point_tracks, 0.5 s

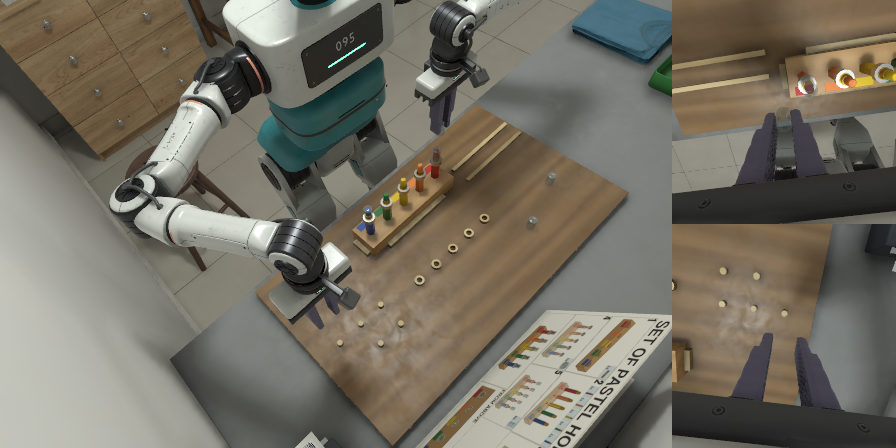R -19 165 843, 14 52 84, -73 62 -27, 28. L 232 -222 1028, 11 49 86, -74 63 -26, 18. Base. Camera 970, -14 -52 -84
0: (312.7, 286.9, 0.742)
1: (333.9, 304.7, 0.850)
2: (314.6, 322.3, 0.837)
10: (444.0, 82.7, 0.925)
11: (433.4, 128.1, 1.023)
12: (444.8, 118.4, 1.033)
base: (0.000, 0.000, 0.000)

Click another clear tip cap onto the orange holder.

0: (312.6, 287.0, 0.742)
1: (333.9, 304.6, 0.850)
2: (314.6, 322.3, 0.837)
10: (421.1, 107.3, 0.884)
11: (414.8, 152.3, 0.982)
12: (424.4, 144.2, 0.989)
